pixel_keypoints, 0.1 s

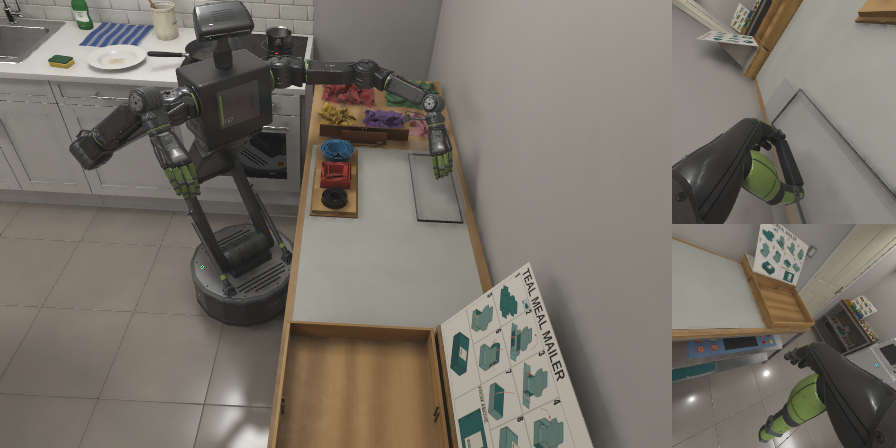R -405 -116 1302, -5 72 69, 64 55 -53, 96, tips 15 -12 123, 21 106 124, 4 106 125, -13 107 122, -28 104 102. L 365 -206 1755, 22 71 67, 4 -69 72, 76, tips 15 -6 125, 21 -97 127, 4 -95 126, -13 -93 121, -28 -94 108. Base. Camera 1140, 5 -72 -69

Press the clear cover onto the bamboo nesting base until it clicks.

R341378500339418500360451500 L598364492599397489602417495t501480499i500506501m500510499r500500500l500499500 B500500500
